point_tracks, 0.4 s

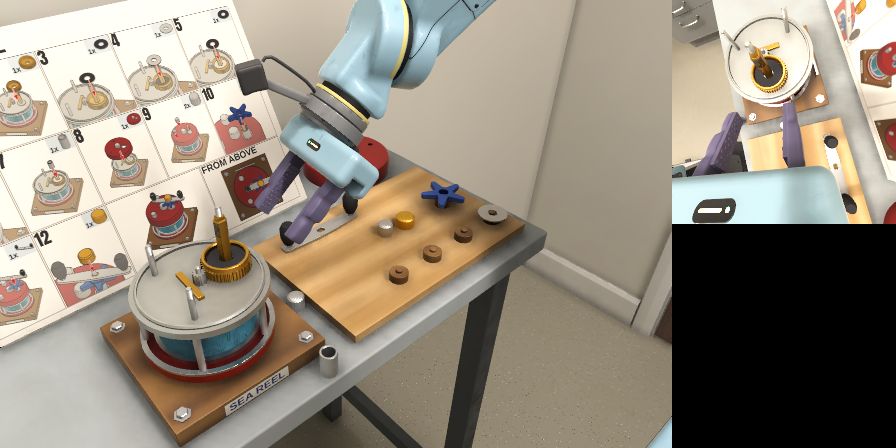R -64 -21 564, -60 80 7, -57 -49 66, 48. Camera 449, -1 -80 -59
0: (343.1, 101.9, 0.556)
1: (287.7, 218.1, 0.542)
2: (253.2, 185.9, 0.587)

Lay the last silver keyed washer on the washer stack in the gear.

0: (418.2, 88.8, 0.596)
1: (378.2, 202.4, 0.594)
2: (339.7, 174.1, 0.639)
